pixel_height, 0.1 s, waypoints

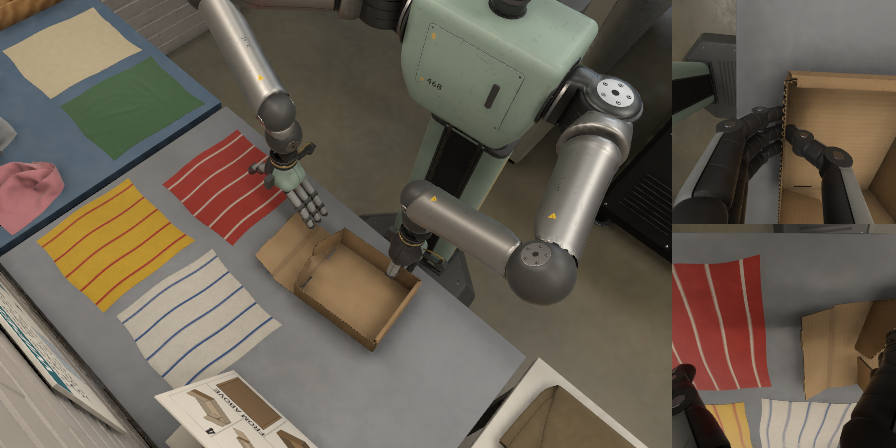R -33 1106 716, 0 100 0, 78 0 -62, 126, tips 0 -102 125, 23 104 127, 0 104 127, -23 102 129. L 243 1154 559, -2 100 -4, -62 -5 -78, 0, tips 0 8 144, 23 -7 146, 0 -6 146, -23 -6 145. Base. Camera 1202, 7 86 50, 100 -8 0

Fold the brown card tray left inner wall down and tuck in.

R289199102500500500500t500500500i500498501m500498501r500500499 L397269044501500499500t500479489i500512494m500516492r500511495 B500500500
